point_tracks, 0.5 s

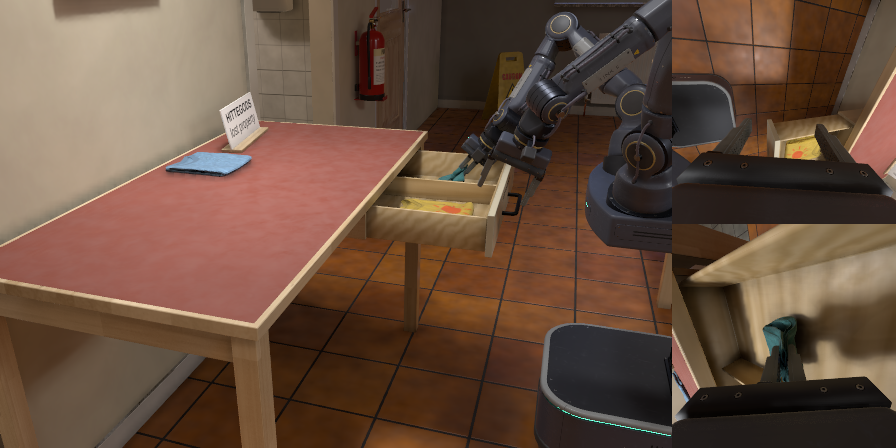R 400 -164 2036, -55 67 50, 76 65 -2, 9. L 368 -75 1388, -24 75 62, -89 -42 17, 90. Base. Camera 1364, -2 -92 -38
0: (484.2, 145.1, 1.976)
1: (455.7, 169.3, 2.036)
2: (462.6, 175.2, 2.035)
10: (525.6, 143.9, 1.314)
11: (479.2, 178.8, 1.398)
12: (526.2, 199.5, 1.379)
base: (0.000, 0.000, 0.000)

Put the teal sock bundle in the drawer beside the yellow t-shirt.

0: (484.4, 145.3, 1.976)
1: (458.2, 171.6, 2.036)
2: (464.3, 176.2, 2.035)
10: (525.6, 143.9, 1.314)
11: (479.2, 178.8, 1.398)
12: (526.3, 199.4, 1.379)
